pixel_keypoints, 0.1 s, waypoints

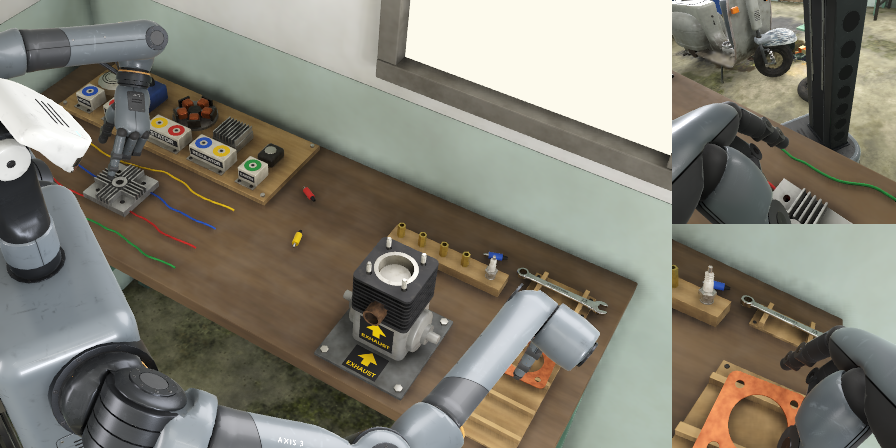R 333 206 1438, -22 58 78, 60 -55 58, 70, tips 17 -13 122, 29 104 124, 6 44 74, -13 40 66. L -431 -134 1667, -45 72 53, -41 -69 59, 60, tips 17 5 124, 29 -101 125, 6 -43 75, -13 -40 67. Base. Camera 1219, 2 -70 -72

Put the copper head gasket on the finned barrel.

R727637508684714509708666506t500500501i500502500m500500500r500500500 L296321500271378498280412502t500490500i499507500m500500500r500500501 B500500500
